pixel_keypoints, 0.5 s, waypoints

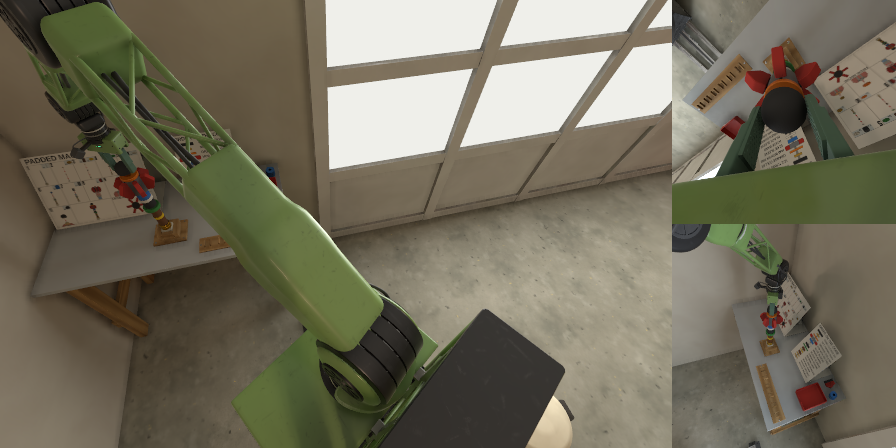R -689 -178 1012, 0 60 80, -99 -13 10, 52. Base. Camera 1066, 0 -60 -80

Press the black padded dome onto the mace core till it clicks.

R267372500303420499276414501 B500500500
